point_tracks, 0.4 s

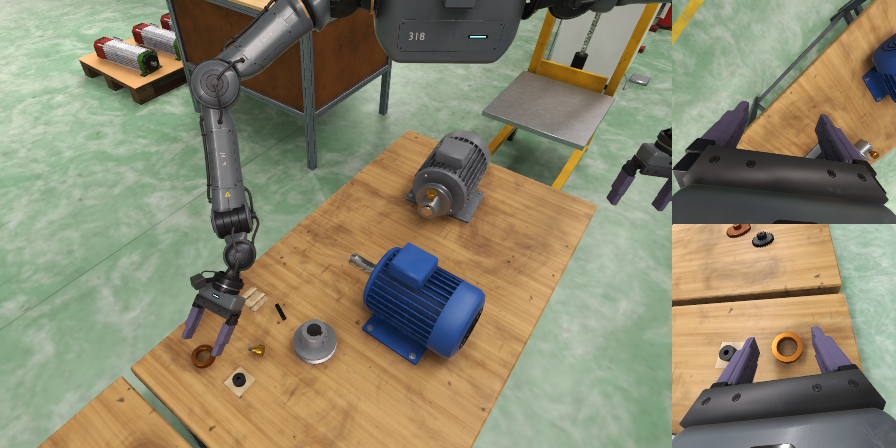R -293 259 962, -38 92 -4, -87 -35 34, 74. L 650 -51 943, -14 78 61, -99 -12 -6, 94. Base. Camera 924, 0 -70 -72
0: (223.5, 289.9, 0.967)
1: (218.6, 350.0, 0.946)
2: (185.9, 331.3, 0.978)
10: (669.5, 150.5, 0.869)
11: (610.8, 196.1, 0.939)
12: (660.7, 202.7, 0.946)
base: (0.000, 0.000, 0.000)

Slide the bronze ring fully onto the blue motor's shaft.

0: (222.6, 300.0, 0.980)
1: (216.3, 358.7, 0.960)
2: (186.8, 341.4, 0.990)
10: (669.4, 150.5, 0.870)
11: (610.7, 196.1, 0.940)
12: (660.6, 202.7, 0.947)
